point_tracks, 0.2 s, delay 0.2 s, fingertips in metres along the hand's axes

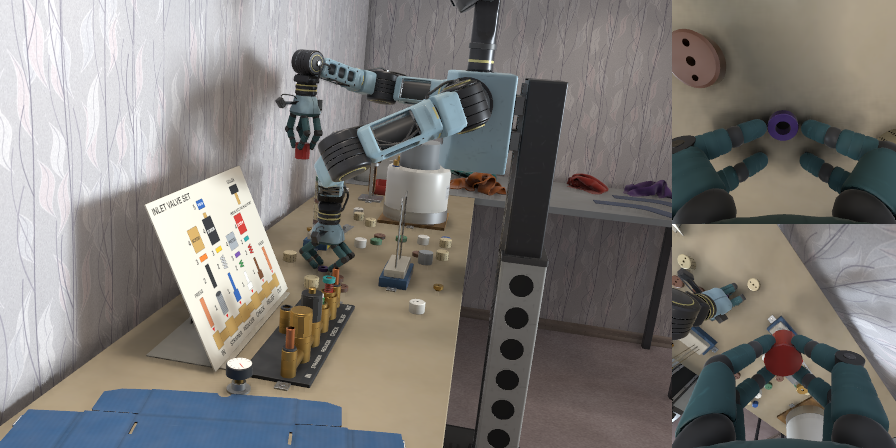R -92 -221 1796, -8 96 25, -60 -25 76, 15, tips 19 -16 130, 19 15 130, -19 15 129, -19 -16 130. L -28 124 1711, -7 96 25, -92 -16 37, 30, tips 19 23 109, 19 -23 109, -19 -24 109, -19 23 109. Base. Camera 1348, 7 -96 -25
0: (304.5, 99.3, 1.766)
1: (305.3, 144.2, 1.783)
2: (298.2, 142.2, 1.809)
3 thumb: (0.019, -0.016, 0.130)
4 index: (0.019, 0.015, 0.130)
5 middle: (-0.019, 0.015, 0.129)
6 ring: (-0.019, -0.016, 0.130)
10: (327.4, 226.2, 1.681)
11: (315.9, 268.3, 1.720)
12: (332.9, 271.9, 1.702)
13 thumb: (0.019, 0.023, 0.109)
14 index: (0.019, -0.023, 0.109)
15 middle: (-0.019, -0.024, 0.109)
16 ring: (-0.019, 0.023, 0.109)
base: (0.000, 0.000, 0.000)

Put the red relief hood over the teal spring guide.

0: (304.5, 99.2, 1.765)
1: (303.8, 143.7, 1.788)
2: (299.7, 142.6, 1.803)
3 thumb: (0.018, 0.002, 0.122)
4 index: (0.022, -0.017, 0.110)
5 middle: (-0.016, -0.017, 0.110)
6 ring: (-0.017, 0.018, 0.108)
10: (327.7, 226.8, 1.680)
11: (317.4, 269.1, 1.719)
12: (332.2, 272.2, 1.703)
13 thumb: (0.019, 0.020, 0.109)
14 index: (0.019, -0.022, 0.109)
15 middle: (-0.019, -0.016, 0.109)
16 ring: (-0.019, 0.016, 0.109)
